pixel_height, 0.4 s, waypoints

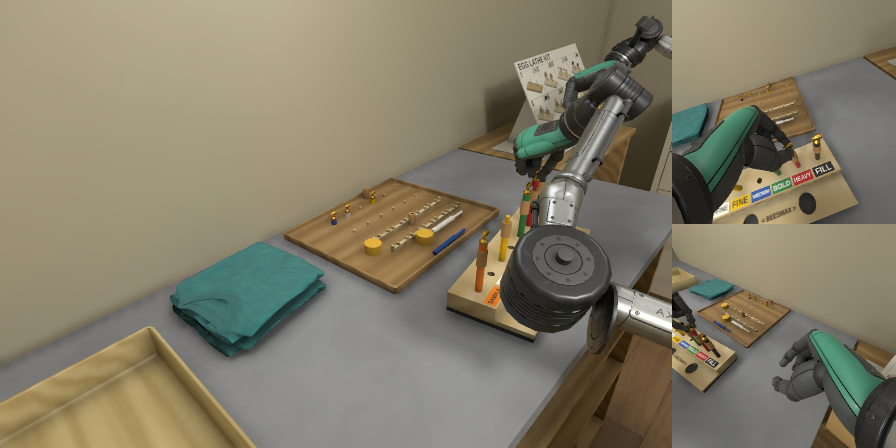R 545 298 998, -26 82 -51, -89 0 45, 8, tips 15 30 124, 15 64 125, 6 43 74, -10 40 66, -22 39 59. L 357 335 764, 19 93 31, 79 4 -61, 0, tips 16 -38 124, 16 -56 126, 6 -44 67, -10 -42 60, -21 -40 54. Base. Camera 489, -3 48 88, 100 7 0

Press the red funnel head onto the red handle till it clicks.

R579114191t500500500i500500500m500500500r500500500l501500499 L535177145500500500500t500488496i502513496m500500497r500499497l500499498 B500500500
